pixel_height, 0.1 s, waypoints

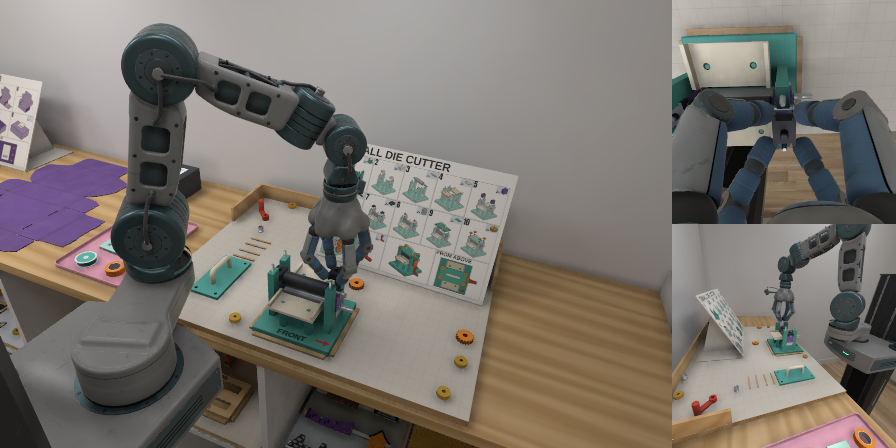R 25 541 716, 1 100 -1, 36 -2 -93, 33, tips 0 -26 157, 25 0 157, 0 26 157, -25 0 157. Base. Camera 711, 2 52 85, 100 -5 0

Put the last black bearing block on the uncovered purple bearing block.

R335270164500500500485t500506497i490500496m500490496r510500496 B500500500
